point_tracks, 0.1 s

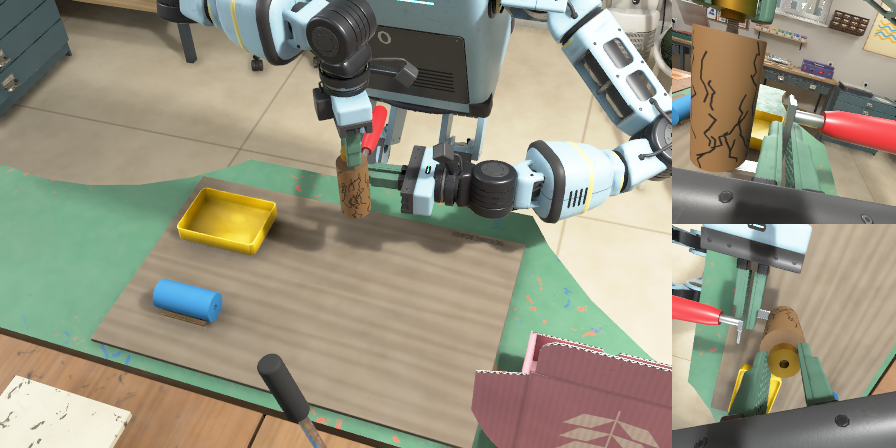R 22 -109 1134, 7 68 73, 21 70 -68, 27. L 44 -83 1238, -96 -14 23, 25 -72 64, 5. Base. Camera 991, -7 -69 -72
0: (344.7, 83.4, 1.047)
1: (346.4, 139.5, 1.150)
2: (353.4, 159.6, 1.118)
10: (435.5, 181.1, 1.211)
11: (363.7, 166.6, 1.246)
12: (360.0, 177.2, 1.230)
base: (0.000, 0.000, 0.000)

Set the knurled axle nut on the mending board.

0: (345.3, 83.1, 1.047)
1: (351.3, 145.0, 1.141)
2: (348.6, 153.8, 1.127)
10: (435.7, 181.1, 1.212)
11: (363.5, 167.5, 1.245)
12: (360.7, 175.9, 1.232)
